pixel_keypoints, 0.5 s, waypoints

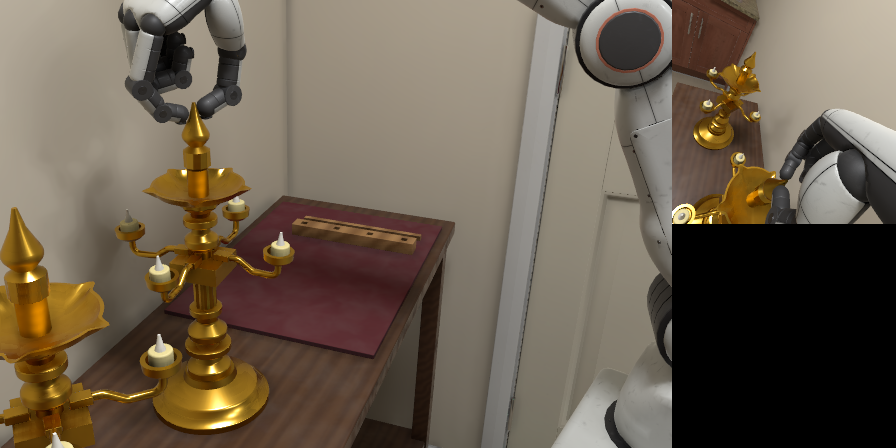R -161 -113 804, -2 91 42, -78 24 -57, 3, tips 25 48 155, 26 81 157, 9 63 99, -14 59 88, -31 58 79. Base. Camera 1345, 2 -91 -42

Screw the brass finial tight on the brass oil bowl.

R347178500361343498346347501t486506499i511494499m500500499r500500500l501500499 B500500500
